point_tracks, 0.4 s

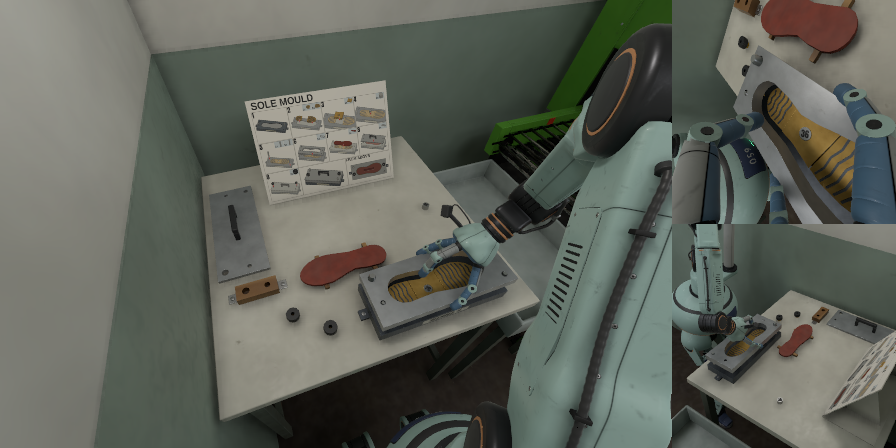R 214 113 664, -67 64 39, 67 28 69, 108, tips 0 -34 146, 70 26 147, -72 28 146. Base. Head -19 50. Camera 1526, 0 -65 -76
0: (477.3, 240.7, 0.618)
1: (417.4, 268.6, 0.620)
2: (443.4, 278.3, 0.708)
3: (0.000, -0.034, 0.146)
4: (0.070, 0.026, 0.147)
5: (-0.072, 0.028, 0.146)
base: (0.000, 0.000, 0.000)
head: (-0.325, 0.869)

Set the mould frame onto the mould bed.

0: (474.4, 246.0, 0.631)
1: (417.5, 274.1, 0.640)
2: (440.5, 281.7, 0.717)
3: (0.000, -0.034, 0.147)
4: (0.023, 0.013, 0.150)
5: (-0.025, 0.014, 0.150)
